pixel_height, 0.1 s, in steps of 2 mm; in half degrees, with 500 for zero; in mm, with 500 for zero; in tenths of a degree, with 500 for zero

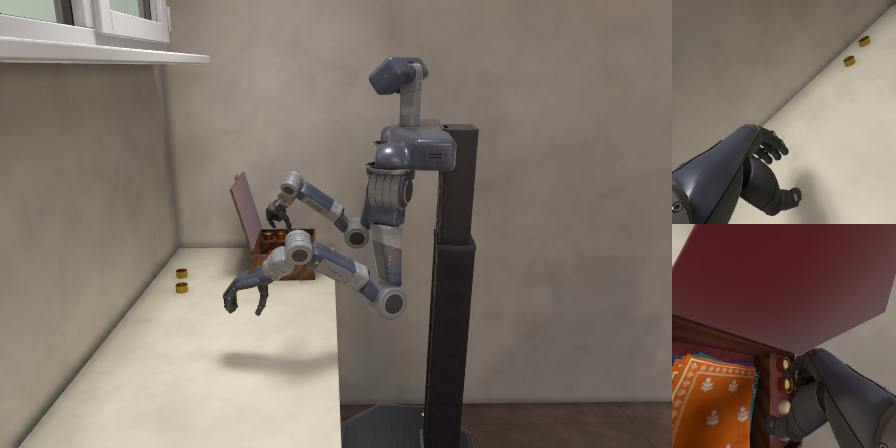R -209 585 1879, 22 92 33, -83 0 56, 39, tips 15 10 125, 15 84 126, 6 44 74, -10 41 66, -22 39 60. L -236 611 1238, -17 98 3, 97 18 -15, 49, tips 15 -15 125, 21 -79 125, 4 -79 125, -13 -80 121, -28 -82 109. Base. Camera 1542, 0 29 96, 100 0 0

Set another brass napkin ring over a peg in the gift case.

R280229480496493502501t500500500i500500500m500500500r500500499l500500500 L245307466500500500499t500499500i500501500m500501500r500501500l500500500 B500500500
